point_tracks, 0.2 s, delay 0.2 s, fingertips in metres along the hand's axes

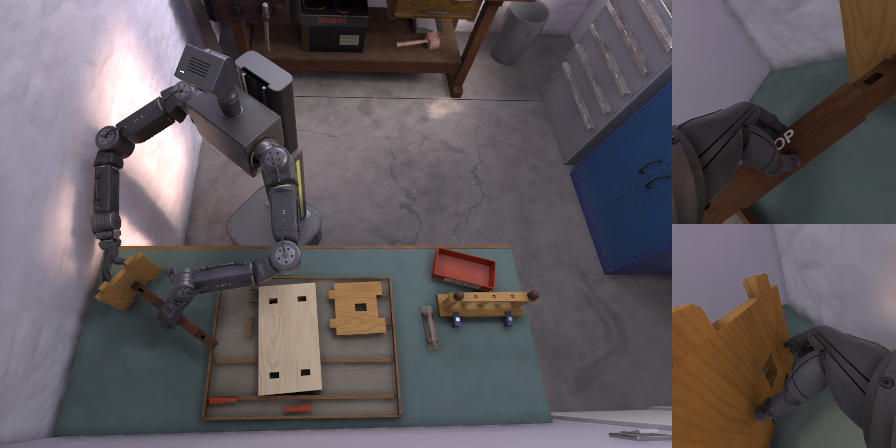R -708 186 1231, 61 69 38, -59 72 -37, 81, tips 13 -10 103, 18 89 104, 3 89 105, -11 90 102, -24 88 86. L -532 291 1178, -18 34 92, 61 -70 37, 21, tips 13 -21 105, 18 -55 105, 3 -55 106, -11 -54 102, -23 -54 92. Base. Camera 1306, 5 -43 -90
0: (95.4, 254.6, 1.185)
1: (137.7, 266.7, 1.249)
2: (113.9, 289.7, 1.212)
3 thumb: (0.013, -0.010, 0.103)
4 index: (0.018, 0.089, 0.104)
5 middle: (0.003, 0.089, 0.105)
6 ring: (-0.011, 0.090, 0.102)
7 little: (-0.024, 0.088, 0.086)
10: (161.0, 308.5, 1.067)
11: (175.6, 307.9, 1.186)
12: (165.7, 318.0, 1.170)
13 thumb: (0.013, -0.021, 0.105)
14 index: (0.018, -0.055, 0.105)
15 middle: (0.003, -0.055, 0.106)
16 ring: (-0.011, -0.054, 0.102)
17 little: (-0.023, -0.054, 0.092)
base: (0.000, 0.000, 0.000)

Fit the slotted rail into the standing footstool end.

0: (96.3, 255.2, 1.186)
1: (138.5, 267.2, 1.250)
2: (114.8, 290.3, 1.212)
4 index: (0.018, 0.089, 0.105)
5 middle: (0.004, 0.090, 0.105)
10: (157.8, 305.4, 1.069)
11: (171.1, 307.2, 1.184)
12: (164.7, 313.6, 1.174)
13 thumb: (0.014, -0.037, 0.100)
14 index: (0.018, -0.046, 0.103)
15 middle: (0.003, -0.052, 0.104)
16 ring: (-0.010, -0.051, 0.101)
